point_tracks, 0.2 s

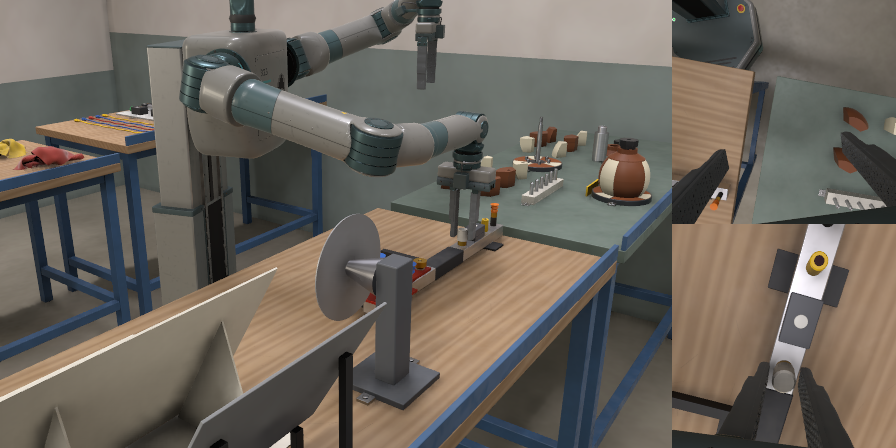R 308 21 1669, 0 94 33, 87 16 -47, 34. L 260 -409 1979, 0 94 33, 31 -32 89, 128. Base. Camera 648, -1 -94 -33
0: (464.7, 184.3, 1.629)
1: (451.3, 230.0, 1.682)
2: (472.3, 233.7, 1.656)
10: (426.9, 37.7, 1.939)
11: (430.1, 77.4, 2.045)
12: (420.0, 84.3, 1.913)
base: (0.000, 0.000, 0.000)

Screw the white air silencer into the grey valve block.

0: (464.6, 183.9, 1.628)
1: (450.9, 231.9, 1.666)
2: (472.5, 231.2, 1.670)
